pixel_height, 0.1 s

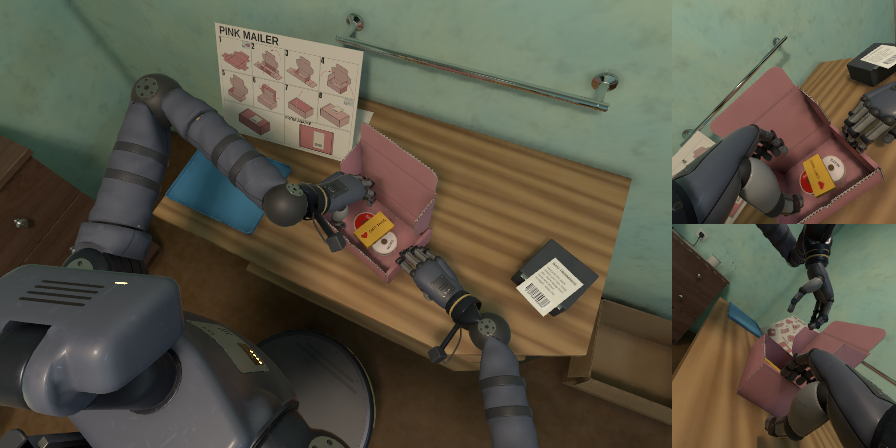R 64 880 278, -30 81 50, -54 -58 62, 61, tips 15 9 125, 21 84 125, 4 85 125, -13 85 122, -27 87 109. L -50 750 376, 8 99 7, -75 11 -65, 62, tips 15 -8 124, 21 -82 125, 4 -87 125, -13 -86 122, -27 -89 109. Base. Camera 945, -11 90 42, 99 12 0

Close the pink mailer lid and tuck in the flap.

R410274052496500498485t500500500i501498500m500484498 L356201248509499490479t500489500i500511500m500512500r500512500l500512500
